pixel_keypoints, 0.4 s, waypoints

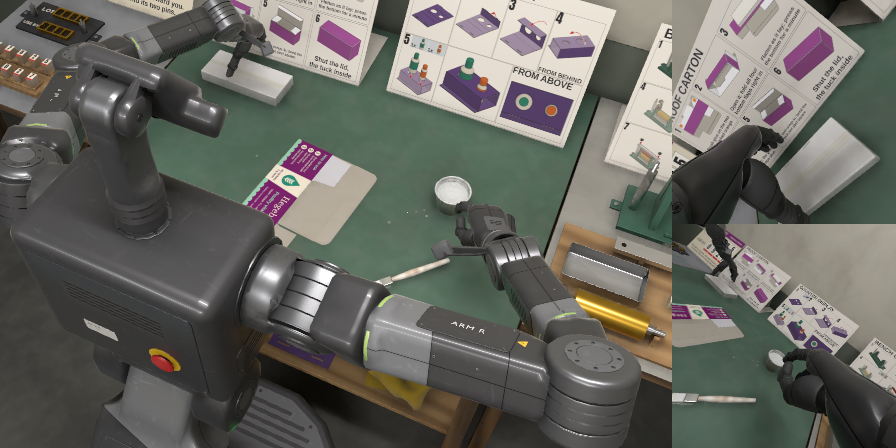R 227 33 1253, -12 38 92, 7 -92 39, 0, tips 32 78 95, 29 110 121, 5 40 64, -10 38 59, -22 37 54. L -207 -380 1640, -23 46 85, -50 70 -51, 96, tips 15 12 123, 21 -106 124, 4 -106 126, -13 -106 122, -28 -103 103. Base. Camera 1976, 1 -59 -81

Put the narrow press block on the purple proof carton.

R650487500628535500628519500t500500501i500500500m500500500r500500500l500500500 L418224524397299522423254522t500500500m500500500r500500500l500498499 B500500500
